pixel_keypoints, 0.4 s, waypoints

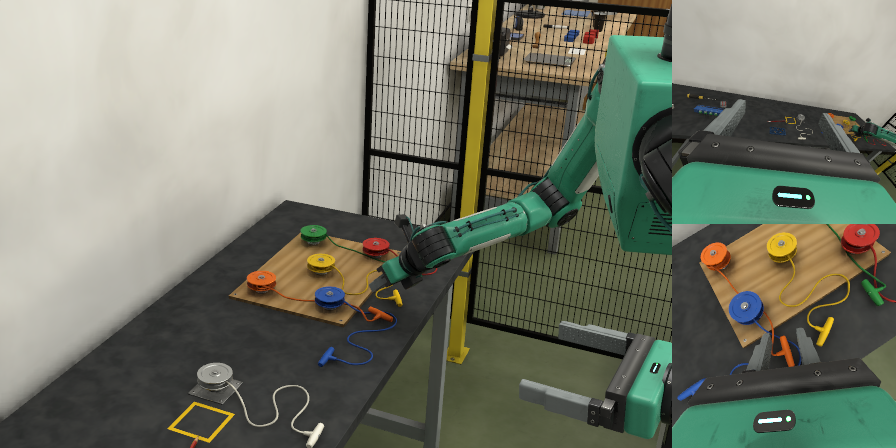R 105 134 1916, -47 42 78, 75 -27 60, 37. L 234 148 914, -84 -18 51, 53 -42 74, 110. Base. Camera 1020, 2 -91 -42

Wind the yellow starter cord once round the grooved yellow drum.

R572545491542575501564568495 L827747500733656500691752500 B500500500
